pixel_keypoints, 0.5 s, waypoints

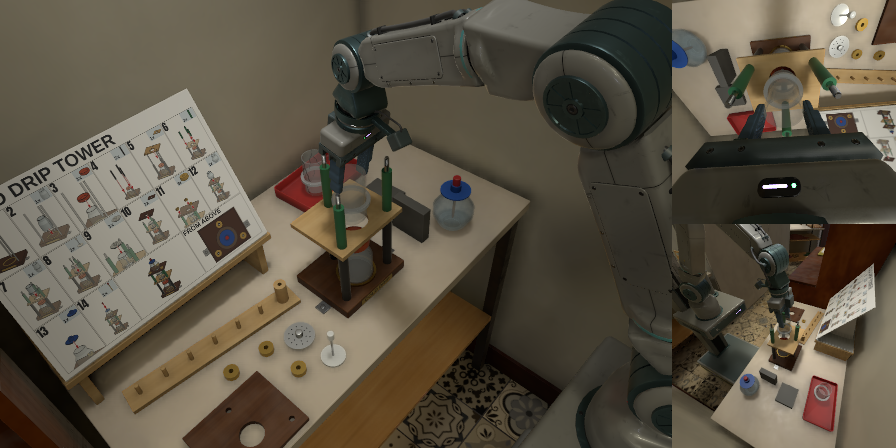R 23 -80 896, -6 62 78, -69 54 -48, 52. Camera 844, -7 -71 -70

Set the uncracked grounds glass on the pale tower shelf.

R519357514526424511500453514
